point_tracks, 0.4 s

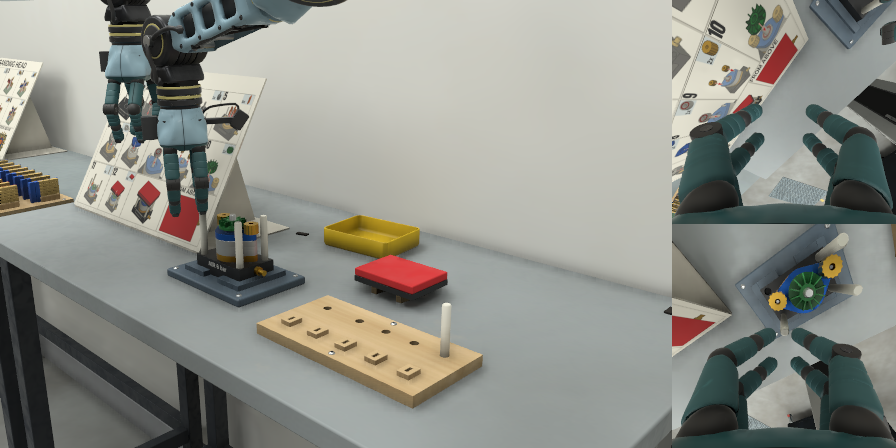R -208 -31 1006, 2 96 27, 25 26 -93, 15, tips 19 -16 131, 19 16 131, -19 15 131, -19 -16 131. L -315 -149 1138, 1 96 29, -13 29 -95, 44, tips 19 30 131, 19 -30 131, -19 -31 131, -19 30 131. Base. Camera 1258, -1 -96 -29
0: (180.2, 115.6, 0.973)
1: (186.3, 198.3, 1.022)
2: (187.7, 204.1, 0.990)
3: (0.019, -0.016, 0.131)
4: (0.019, 0.016, 0.131)
5: (-0.019, 0.015, 0.131)
6: (-0.019, -0.016, 0.131)
10: (129.8, 51.8, 1.103)
11: (128.5, 132.7, 1.107)
12: (144.6, 126.0, 1.168)
13: (0.019, 0.030, 0.131)
14: (0.019, -0.030, 0.131)
15: (-0.019, -0.031, 0.131)
16: (-0.019, 0.030, 0.131)
base: (0.000, 0.000, 0.000)

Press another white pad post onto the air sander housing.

0: (180.1, 113.7, 0.972)
1: (186.4, 197.3, 1.017)
2: (187.4, 201.6, 0.993)
3: (0.019, -0.011, 0.131)
4: (0.019, 0.011, 0.131)
5: (-0.019, 0.009, 0.131)
6: (-0.019, -0.011, 0.131)
10: (129.9, 51.8, 1.103)
11: (128.6, 132.7, 1.107)
12: (144.6, 126.0, 1.168)
